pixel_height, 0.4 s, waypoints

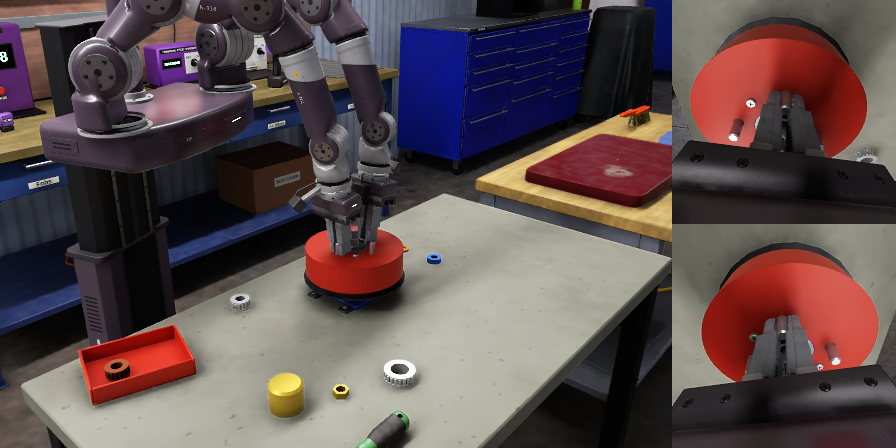R 6 550 1159, 9 99 10, -73 0 69, 11. L 62 549 1220, -9 99 -10, 73 0 -69, 12. Base. Camera 668, 0 40 92, 100 1 0

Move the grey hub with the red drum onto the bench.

R345239131502500500489 L366228133499500501488 B500500500
